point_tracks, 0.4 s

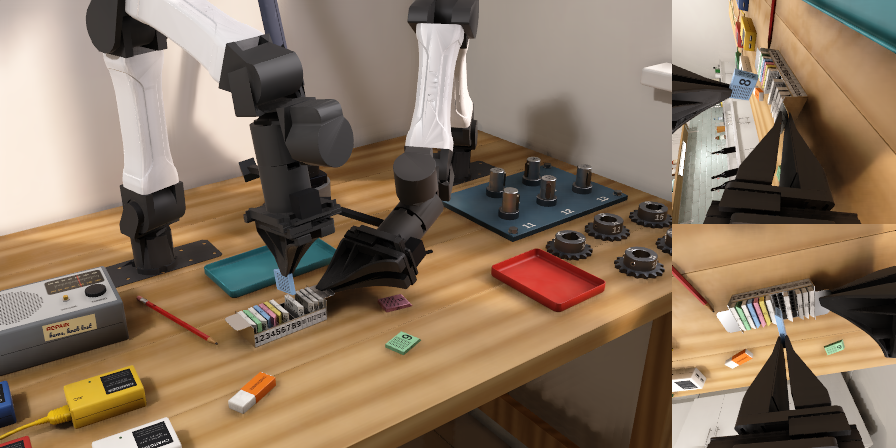R -64 54 946, 16 94 31, 82 -30 49, 5. L -15 84 1012, -59 67 -45, 30 70 65, 6. Camera 1347, -3 -90 -44
0: (266.6, 175.7, 0.909)
1: (276.3, 268.9, 0.940)
2: (292.9, 262.5, 0.952)
10: (373.4, 225.3, 1.066)
11: (326.8, 290.8, 1.020)
12: (320.8, 278.5, 1.003)

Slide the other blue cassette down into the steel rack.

0: (268.2, 178.6, 0.912)
1: (276.7, 271.3, 0.943)
2: (290.2, 266.5, 0.953)
10: (373.4, 225.2, 1.065)
11: (326.5, 290.0, 1.019)
12: (321.3, 279.3, 1.004)
